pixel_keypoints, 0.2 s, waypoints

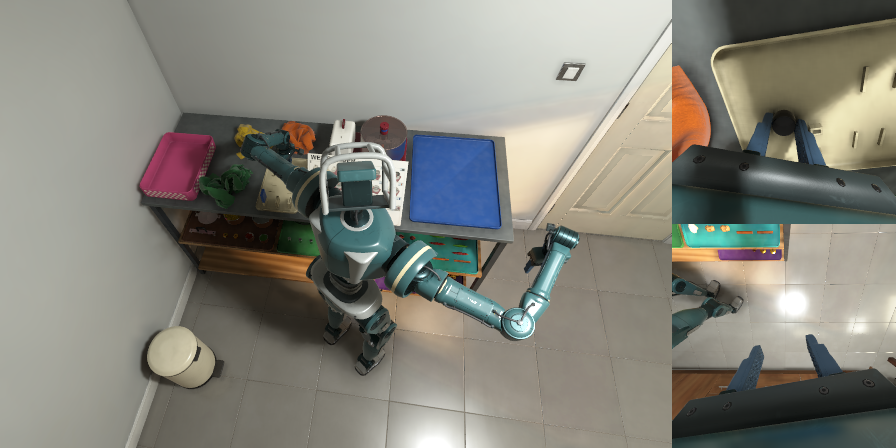R 683 151 1396, 3 52 85, 100 -9 1, 60. L -237 -278 2009, 3 53 85, -49 75 -45, 32. Base. Camera 1578, -4 -52 -85

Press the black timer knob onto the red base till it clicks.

R713540500 L448389500450416504452411497 B500500500
